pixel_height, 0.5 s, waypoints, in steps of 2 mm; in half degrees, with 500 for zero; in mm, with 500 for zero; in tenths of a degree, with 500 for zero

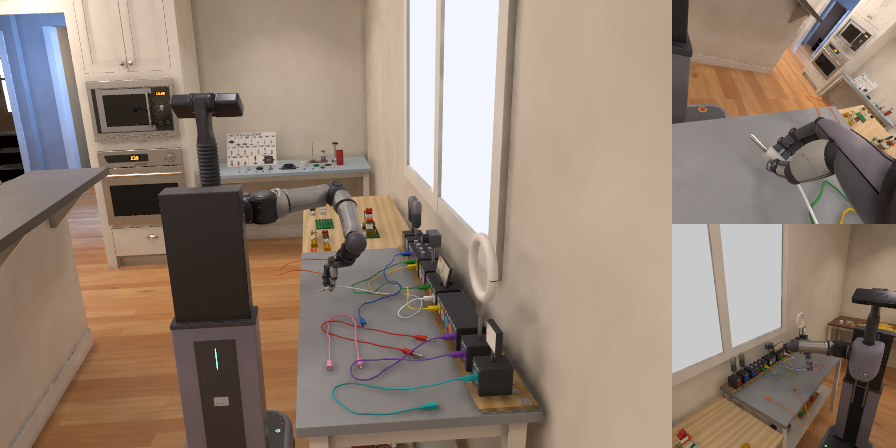R -50 723 1653, -16 98 -10, -54 0 84, 8, tips 13 30 105, 19 51 106, 3 50 105, -10 46 102. Base. Camera 1582, -1 29 96, 100 4 0

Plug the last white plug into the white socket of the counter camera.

R346281432500423500492t503529486i498482493m500492496r501495498 B500500500
